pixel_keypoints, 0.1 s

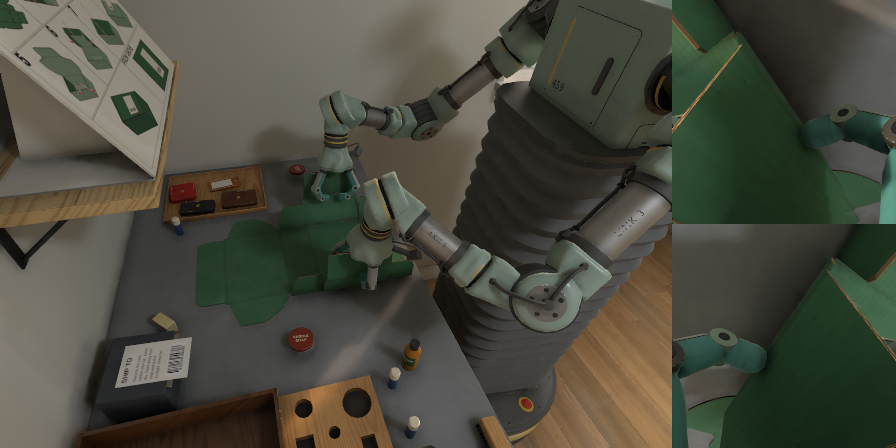R -10 -69 1007, -6 86 51, 25 50 -83, 29, tips 0 -22 127, 20 11 130, -20 11 130. L 51 102 818, -15 61 78, 21 79 -58, 28, tips 0 22 127, 19 -11 131, -19 -11 131. Base. Camera 696, 2 -74 -67

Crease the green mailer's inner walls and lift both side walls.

R496398531491452532497467524t500493507i505503502m495503502 L537544492529606489521570498t500507507i505497502m494497502 B500500500
